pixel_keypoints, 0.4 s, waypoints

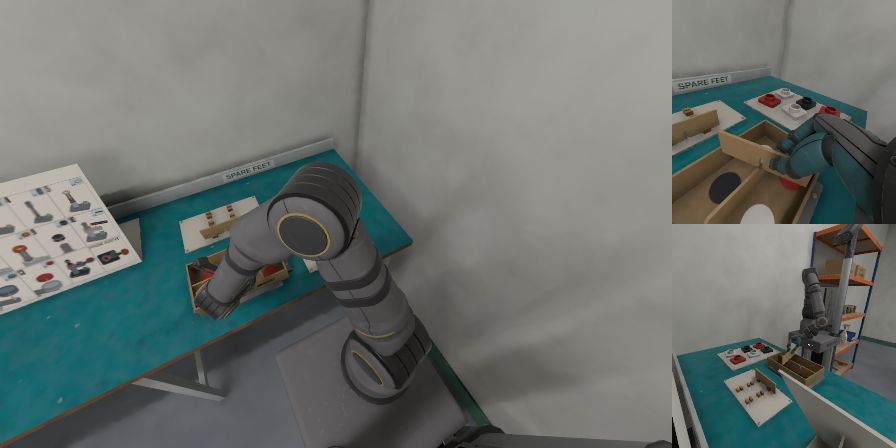R -224 97 690, -40 16 90, 72 -55 42, 0, tips 13 32 105, 18 44 106, 3 45 105. Base. Camera 1484, 0 -61 -79

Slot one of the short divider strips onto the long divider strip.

R415567520413564528420559524t500509497i499493497m500496498 B500500500
